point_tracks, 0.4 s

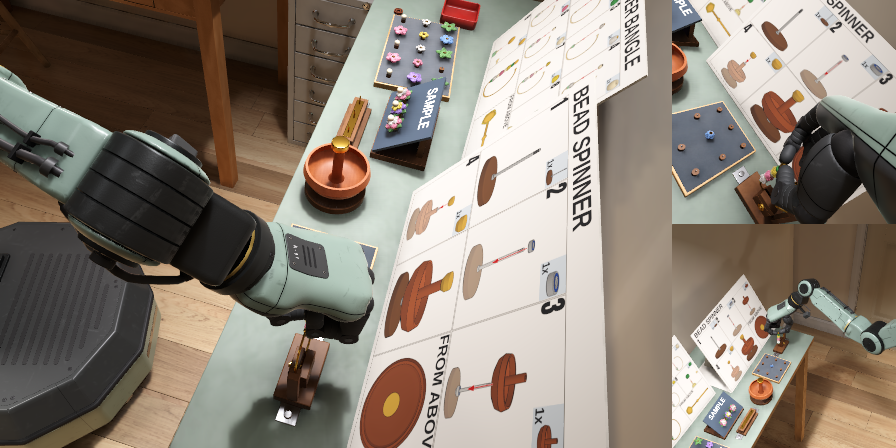R -23 96 545, -8 60 80, 98 -8 16, 0, tips 21 45 128, 26 67 131, 8 54 84, -13 50 75. Camera 598, 8 -60 -80
0: (318.8, 251.0, 0.449)
1: (303.2, 315.5, 0.544)
2: (322.2, 313.5, 0.547)
3: (0.021, 0.045, 0.128)
4: (0.026, 0.067, 0.131)
5: (0.008, 0.054, 0.084)
6: (-0.013, 0.050, 0.075)

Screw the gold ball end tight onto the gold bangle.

0: (318.7, 250.7, 0.450)
1: (301.3, 315.5, 0.544)
2: (323.8, 313.1, 0.547)
3: (0.023, 0.039, 0.128)
4: (0.024, 0.072, 0.131)
